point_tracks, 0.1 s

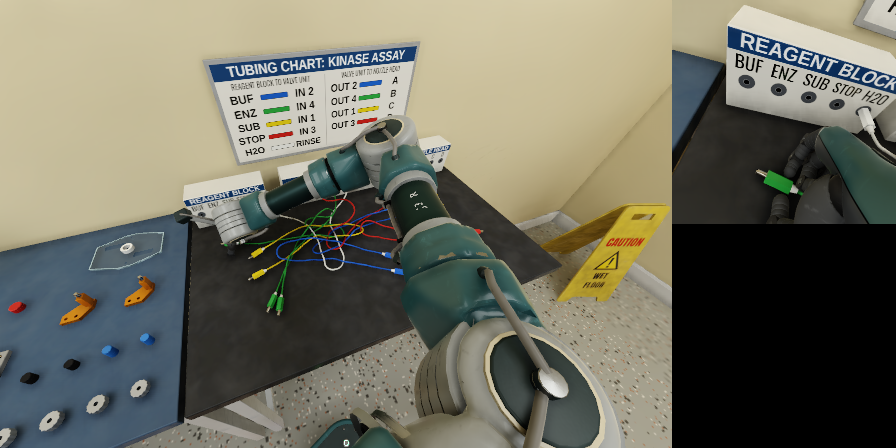R -281 62 684, -31 72 63, -8 -68 73, 10, tips 18 30 106, 18 65 107, 7 44 74, -10 40 66, -21 39 59. Base. Head -41 46. Camera 534, 0 -69 -72
0: (235.5, 213.3, 0.609)
1: (231.9, 249.5, 0.674)
2: (234.3, 241.5, 0.695)
3: (0.018, 0.030, 0.106)
4: (0.018, 0.065, 0.107)
5: (0.007, 0.044, 0.074)
6: (-0.010, 0.040, 0.066)
7: (-0.021, 0.039, 0.059)
base: (0.000, 0.000, 0.000)
head: (-0.707, 0.804)

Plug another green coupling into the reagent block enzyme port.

0: (235.7, 213.9, 0.610)
1: (232.0, 250.0, 0.674)
2: (234.5, 242.0, 0.696)
4: (0.018, 0.065, 0.108)
